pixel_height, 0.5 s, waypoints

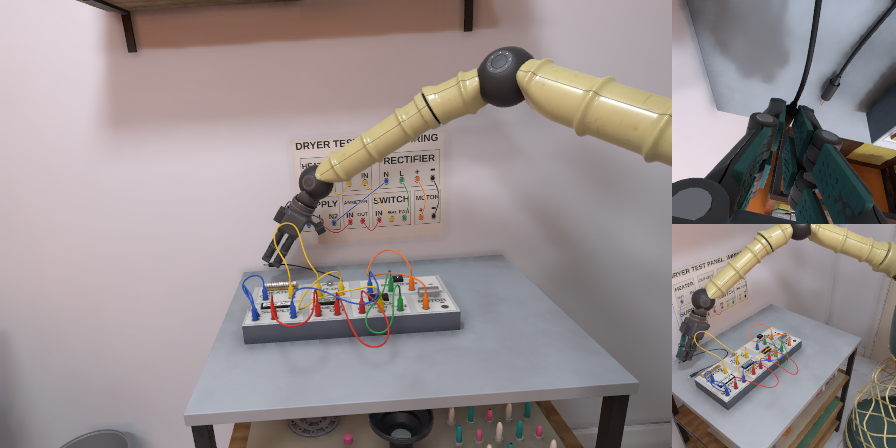R -189 417 1065, -55 84 3, -6 0 -100, 10. Camera 499, -2 30 95, 100 6 0

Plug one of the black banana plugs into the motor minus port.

R306235130500486485496
